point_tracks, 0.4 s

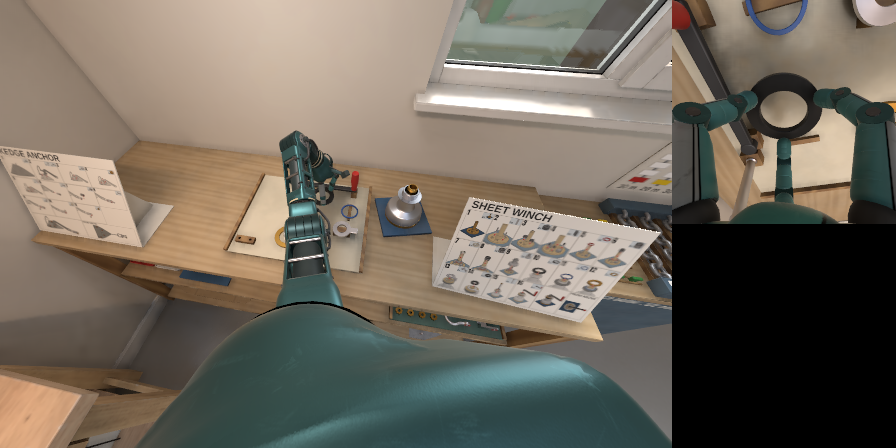R -52 -114 823, 2 58 81, -79 51 -34, 68, tips 0 -40 152, 38 22 152, -38 22 152. Base. Camera 704, 0 -56 -83
0: (318.2, 166.5, 0.726)
1: (330.5, 186.6, 0.838)
2: (311.0, 197.8, 0.808)
3: (0.000, -0.040, 0.152)
4: (0.038, 0.022, 0.152)
5: (-0.038, 0.022, 0.152)
base: (0.000, 0.000, 0.000)

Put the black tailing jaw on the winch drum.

0: (339.5, 153.4, 0.671)
1: (350.0, 180.7, 0.773)
2: (331.2, 188.2, 0.752)
3: (0.000, -0.027, 0.149)
4: (0.018, 0.010, 0.146)
5: (-0.018, 0.010, 0.146)
